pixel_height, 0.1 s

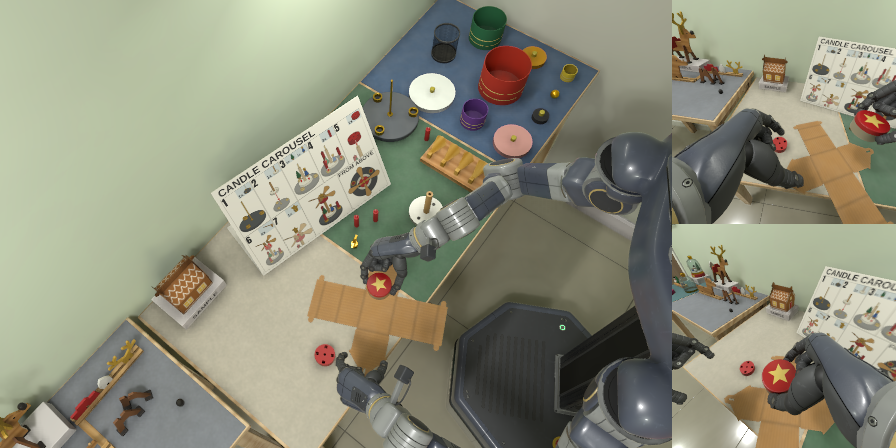R 30 1167 411, -24 81 -54, -91 0 41, 32, tips 15 12 124, 15 74 125, 6 45 62, -10 43 56, -22 42 51. L -7 1189 247, 15 77 62, 97 0 -24, 47, tips 15 -4 126, 15 -88 126, 6 -44 74, -10 -40 67, -21 -39 60. Base. Camera 1363, -5 90 43, 100 5 0

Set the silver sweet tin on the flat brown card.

R377289151500500500485t501518498i502482496m500500500r500499500l501499500 L364352142500500500494t500498498i500511500m500500500r500499499l501500500 B500500500
